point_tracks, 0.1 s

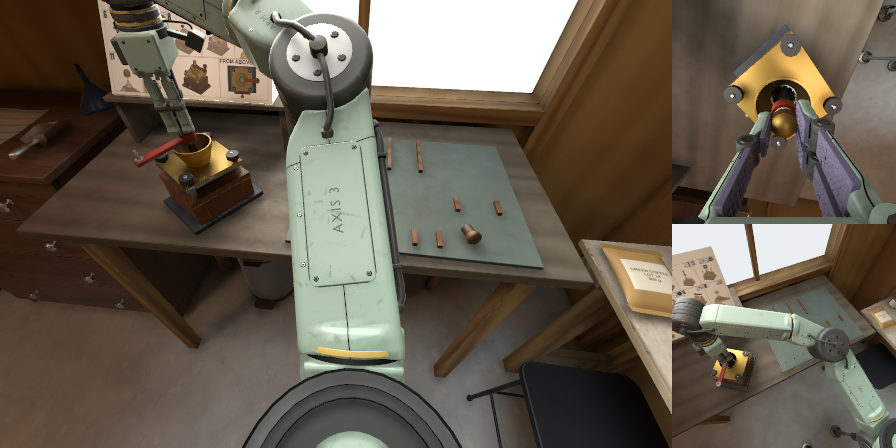R -290 -198 549, 0 67 75, 14 74 -66, 24. Base. Camera 486, 0 -67 -75
0: (149.2, 45.3, 0.460)
1: (181.9, 111.4, 0.564)
2: (177.1, 123.1, 0.535)
base: (0.000, 0.000, 0.000)

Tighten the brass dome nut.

0: (149.5, 46.0, 0.461)
1: (188.1, 110.5, 0.568)
2: (170.9, 125.2, 0.532)
